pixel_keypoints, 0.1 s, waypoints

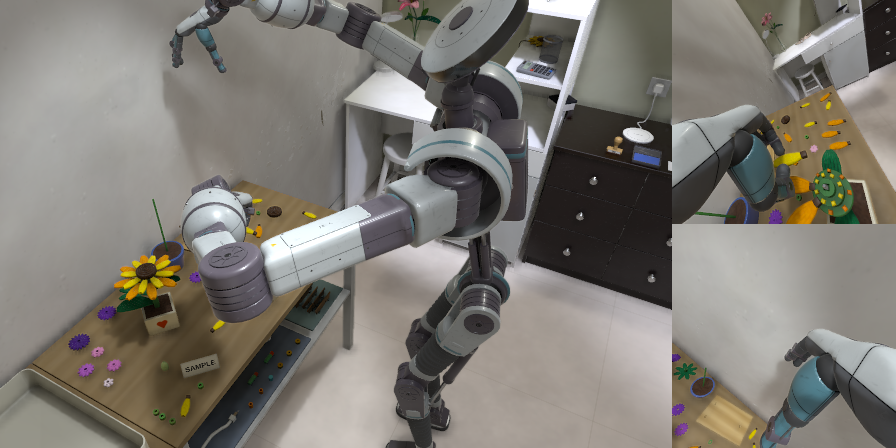R -393 -459 1540, 0 77 64, -95 -20 24, 119, tips 21 -14 152, 30 130 154, 6 130 155. L -277 17 1592, -3 74 67, -18 66 -73, 6, tips 24 -38 133, 27 -75 135, 9 -54 88. Base. Camera 1271, 0 -77 -64

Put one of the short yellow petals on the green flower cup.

R356198500385265500342256501t500500500i500500500 L393477477396526479398520476t500499499i500501499m500500500 B499500500
